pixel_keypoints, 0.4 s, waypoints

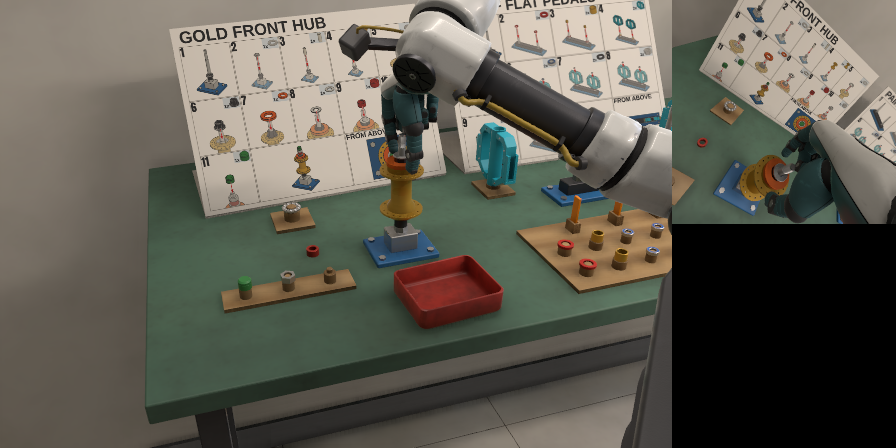R 86 -92 790, 4 87 50, -26 -47 84, 32, tips 15 14 124, 15 79 126, 6 44 73, -10 41 66, -22 39 60. Base. Camera 458, -4 -87 -50

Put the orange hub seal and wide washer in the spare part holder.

R566264505572413505558390504t500500501m500500501r500500500l500500500 B500500500
